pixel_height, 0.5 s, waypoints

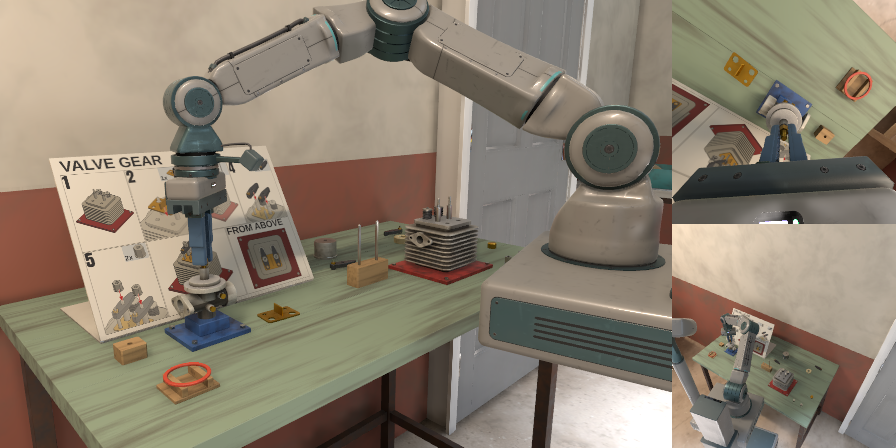R -202 211 749, 0 100 0, -14 0 -99, 11. Base. Camera 336, 0 21 98, 100 0 0

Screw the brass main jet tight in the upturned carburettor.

R202254125501634499489 B500500500
